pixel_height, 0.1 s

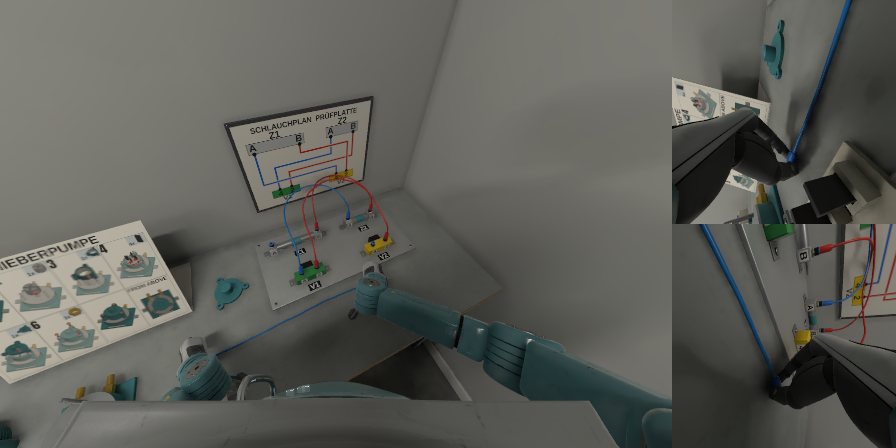R 154 673 347, 59 80 15, -26 1 97, 3, tips 15 35 125, 15 61 127, 7 44 74. L -381 673 100, -54 80 -27, 44 -1 -90, 2, tips 15 -35 125, 15 -61 127, 6 -44 74. Base. Head 0 49. Camera 688, 0 75 66, 100 0 0

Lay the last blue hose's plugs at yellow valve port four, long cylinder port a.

R382279012499500500497t502516494i504481492m500500497 L186369012499500499498t502483493i504521492m500500498 B500500500 E500500
